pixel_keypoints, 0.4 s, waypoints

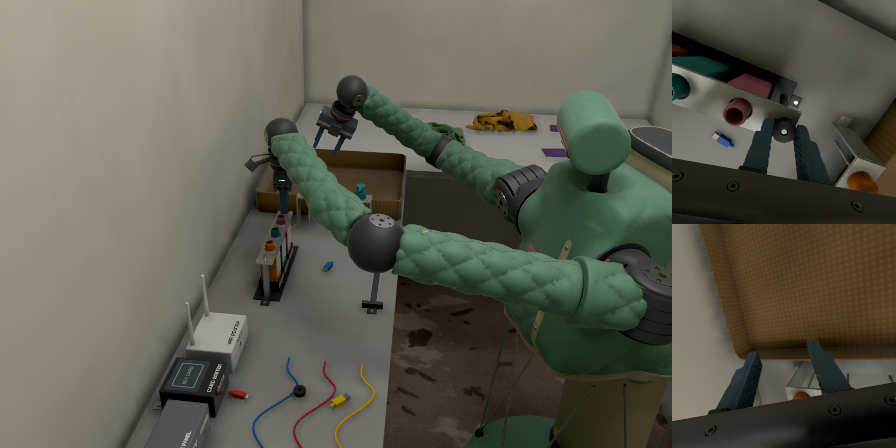R -31 -230 1890, -37 68 64, 92 38 12, 52. L -140 -48 1713, 0 86 50, -2 -50 86, 24. Camera 948, 0 -87 -50

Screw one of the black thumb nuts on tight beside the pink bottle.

R503338501478378500500392500 L446414500450471493446475507
